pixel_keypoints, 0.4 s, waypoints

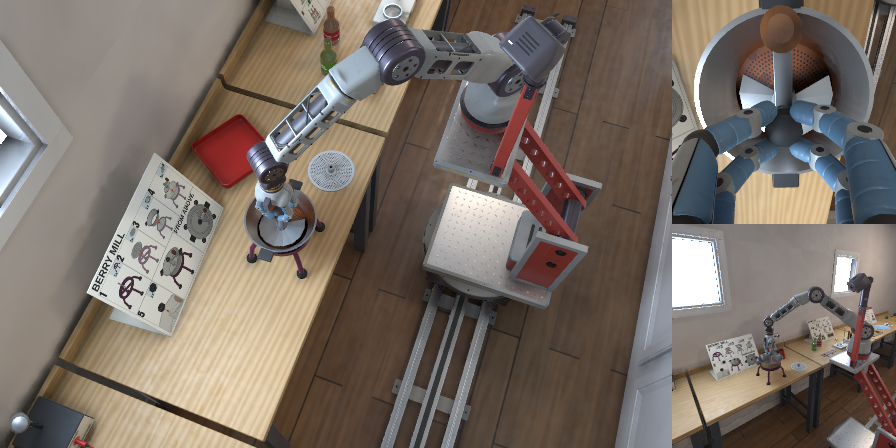R -155 -36 1662, 2 43 90, 95 28 -15, 10, tips 19 -13 146, 18 13 146, -18 12 146, -18 -13 146. Base. Camera 1703, -2 -42 -91

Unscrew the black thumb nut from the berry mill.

R437447500439480498445477502t499506497i500489495m500490496r500512495 B500500500
